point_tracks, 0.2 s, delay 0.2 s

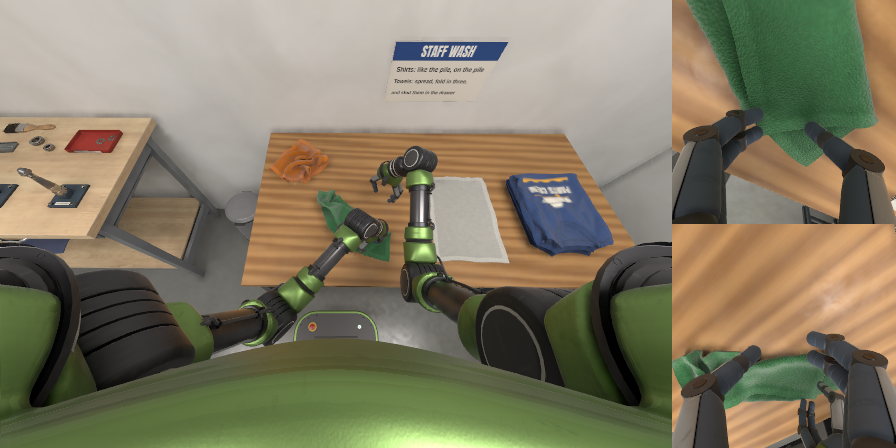R 185 -118 869, 0 45 89, 82 51 -26, 50, tips 0 -34 146, 12 33 147, -12 33 146. L 130 77 864, -3 46 89, 90 -38 22, 45, tips 0 32 145, 12 -30 147, -12 -31 147. Base. Head 0 63. Camera 1663, 0 -45 -89
0: (389.5, 172.4, 0.762)
1: (375.0, 188.4, 0.878)
2: (390.7, 196.9, 0.860)
3: (0.000, -0.034, 0.146)
4: (0.012, 0.033, 0.147)
5: (-0.012, 0.033, 0.146)
10: (374.3, 229.4, 0.758)
11: (376.0, 239.8, 0.871)
12: (361.3, 246.4, 0.857)
13: (0.000, 0.032, 0.145)
14: (0.012, -0.030, 0.147)
15: (-0.012, -0.031, 0.147)
base: (0.000, 0.000, 0.000)
head: (-0.002, 1.099)

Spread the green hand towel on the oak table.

0: (389.5, 172.4, 0.762)
1: (374.9, 188.4, 0.878)
2: (390.8, 196.9, 0.860)
3: (0.000, -0.033, 0.146)
10: (373.4, 231.6, 0.771)
11: (375.1, 241.4, 0.885)
12: (360.8, 248.0, 0.871)
14: (0.012, -0.031, 0.147)
